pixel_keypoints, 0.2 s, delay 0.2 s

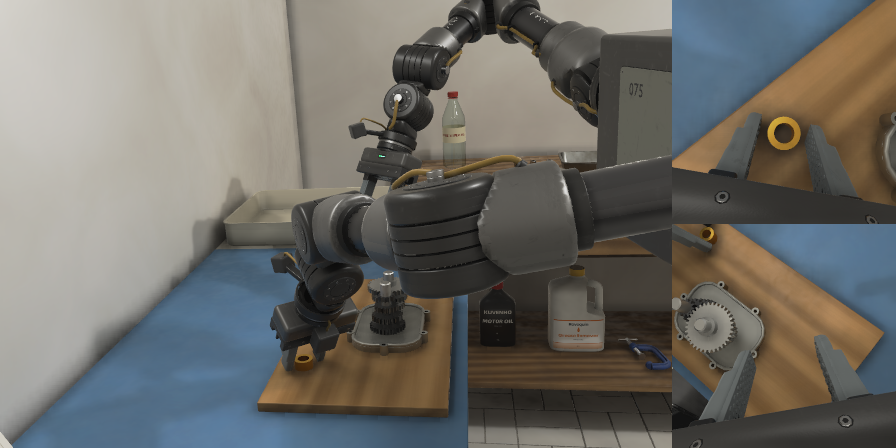R 64 -12 1228, -32 95 -5, -63 -17 75, 54. L -48 198 1030, -19 68 70, 88 -20 43, 41. Camera 511, -8 -96 -28

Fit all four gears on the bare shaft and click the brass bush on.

R556394500 L480626500474695492461701508
